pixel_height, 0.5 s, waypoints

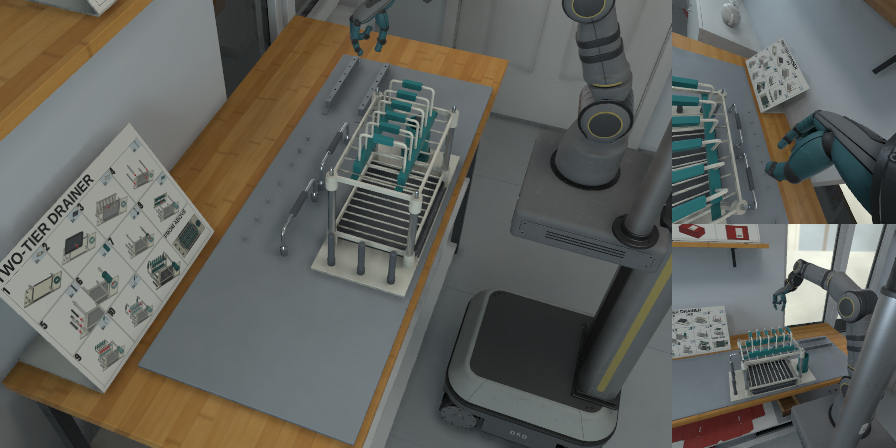R 64 774 1167, 5 100 -4, -96 4 -27, 13, tips 13 21 104, 13 57 105, 5 37 62. Base. Camera 1141, 0 74 67, 100 0 0

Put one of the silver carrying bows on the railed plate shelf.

R344049313457558484501t500499500i499501500m500500501
